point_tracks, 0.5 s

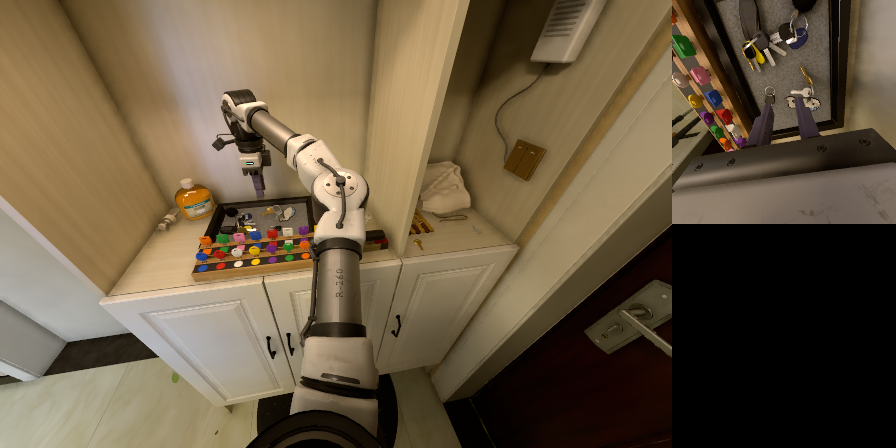R -224 -102 666, 0 78 63, -17 -62 77, 30. Base. Head -12 38. Camera 459, 0 -79 -61
0: (250.4, 148.7, 0.591)
1: (259.0, 192.9, 0.647)
2: (260.5, 184.5, 0.686)
base: (0.000, 0.000, 0.000)
head: (-0.212, 0.662)

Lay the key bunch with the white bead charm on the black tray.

0: (245.6, 141.3, 0.545)
1: (255.0, 190.6, 0.596)
2: (257.3, 180.1, 0.643)
head: (-0.213, 0.662)
